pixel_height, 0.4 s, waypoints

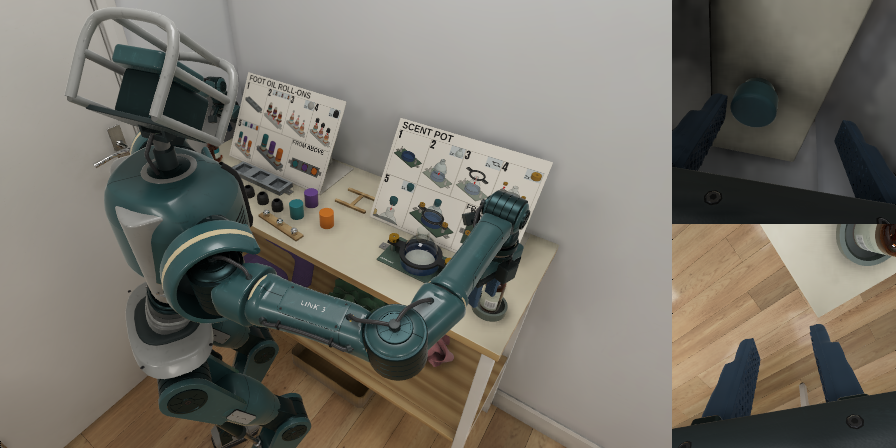R 277 683 592, 0 100 0, 84 0 55, 40. L -390 818 1541, 18 95 23, -81 1 59, 84. Base. Camera 855, -1 64 77, 100 2 0

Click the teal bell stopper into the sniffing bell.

R481294172500500500500 L237132027 B500500500
